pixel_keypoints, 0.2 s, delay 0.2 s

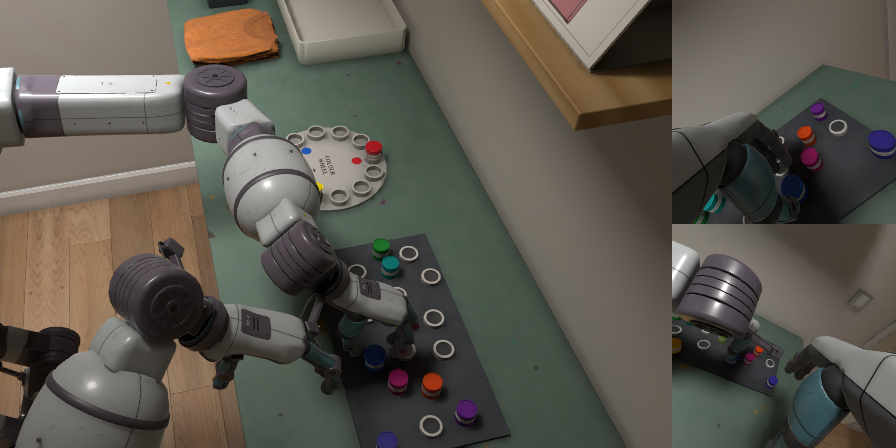R -84 207 971, 0 67 74, 100 -4 4, 119, tips 21 -14 152, 30 130 154, 6 130 155. L 65 200 1185, 0 67 75, -99 11 -10, 43, tips 21 -26 153, 34 -90 154, 9 -90 155. Base. Camera 1088, 0 -67 -74

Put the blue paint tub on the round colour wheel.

R432652500 L540625513520690512554684512t500499500i500501500m500501500 B500500500
